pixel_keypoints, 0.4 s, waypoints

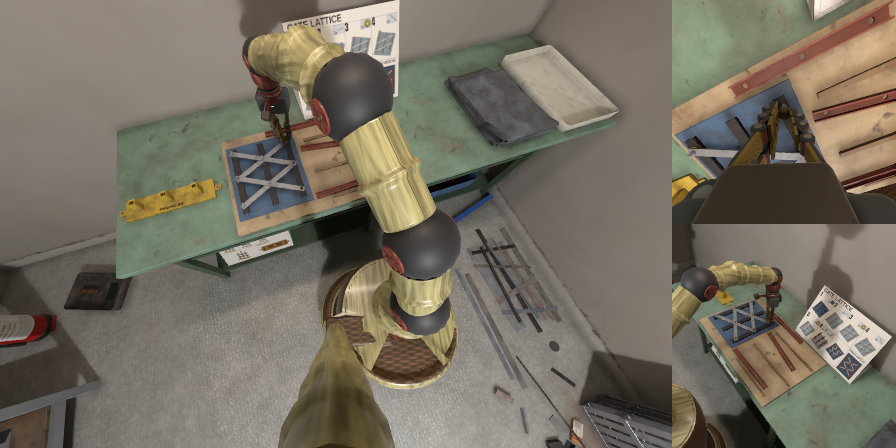R -190 -326 821, 0 34 94, 100 7 -3, 18. Base. Camera 714, 0 -36 -93

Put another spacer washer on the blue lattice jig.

R441329511445369510452369510 B500500500
